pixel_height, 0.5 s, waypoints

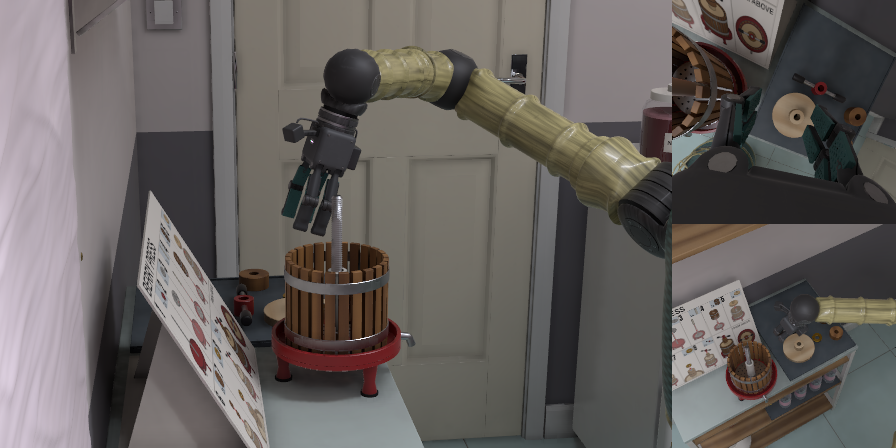R -46 487 1697, -32 94 -9, -27 0 96, 66. Camera 685, 0 28 96, 100 -1 0

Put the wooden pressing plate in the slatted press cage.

R298252122500509499500
